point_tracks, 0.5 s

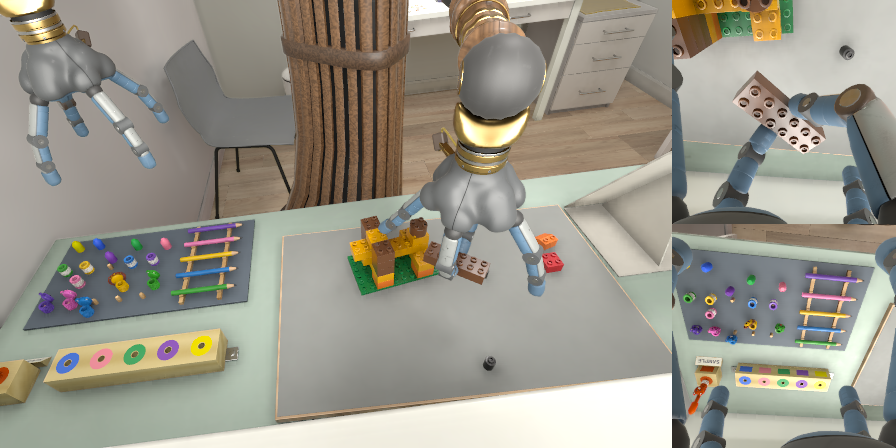R -408 -147 656, 9 70 71, 82 35 -45, 195, tips 0 -110 179, 109 0 179, 0 109 179, -109 0 179. L 190 50 567, 8 71 70, 55 -62 56, 25, tips 0 20 177, 127 0 173, -1 -25 178, -116 0 177. Base. Camera 595, -9 -70 -71
0: (70.2, 76.7, 0.571)
1: (80.1, 128.1, 0.704)
2: (145.2, 157.9, 0.608)
3: (0.000, -0.110, 0.179)
4: (0.109, 0.000, 0.179)
5: (0.000, 0.109, 0.179)
6: (-0.109, 0.000, 0.179)
10: (469.8, 197.1, 0.482)
11: (461.2, 245.6, 0.579)
12: (450.9, 264.7, 0.554)
13: (0.000, 0.020, 0.177)
14: (0.127, 0.000, 0.173)
15: (-0.001, -0.025, 0.178)
16: (-0.116, 0.000, 0.177)
base: (0.000, 0.000, 0.000)

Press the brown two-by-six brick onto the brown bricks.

0: (70.3, 76.7, 0.571)
1: (80.2, 128.1, 0.704)
2: (145.2, 157.8, 0.608)
10: (428.4, 179.2, 0.501)
11: (427.6, 232.9, 0.592)
12: (414.2, 241.7, 0.581)
13: (0.000, -0.004, 0.162)
14: (0.130, 0.000, 0.171)
15: (0.000, 0.011, 0.154)
16: (-0.115, 0.000, 0.177)
